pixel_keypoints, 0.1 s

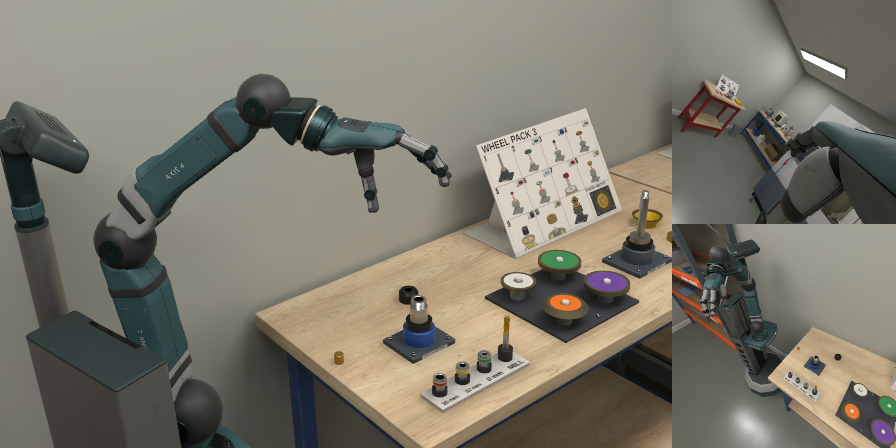R 100 -48 1176, 51 82 27, 80 -34 -49, 96, tips 15 -12 123, 21 106 124, 4 106 125. Base. Camera 1025, -5 -90 -44

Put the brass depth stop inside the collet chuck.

R527340500536470500605425500 B457498549
